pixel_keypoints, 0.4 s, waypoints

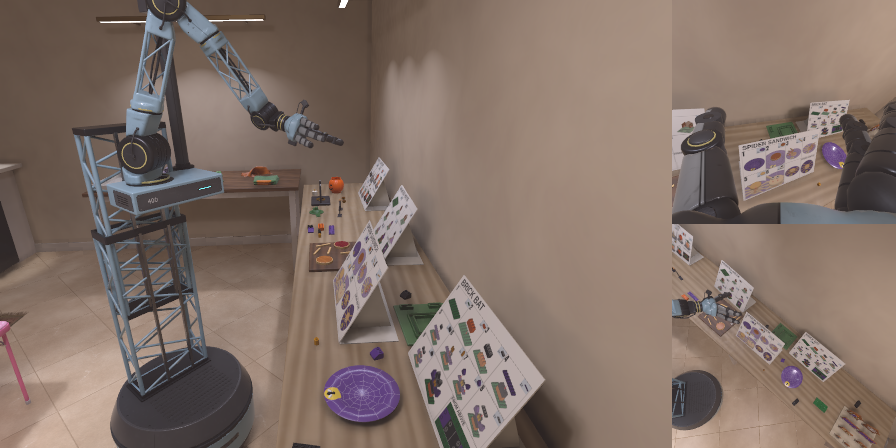R -22 -299 1409, 88 39 -27, -34 13 -93, 152, tips 0 -93 176, 30 125 157, 0 90 178, -30 125 157. Base. Camera 792, -2 -94 -34

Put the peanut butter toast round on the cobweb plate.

R465359499502377499485372499t500500500i500500500r500500500 B581502527
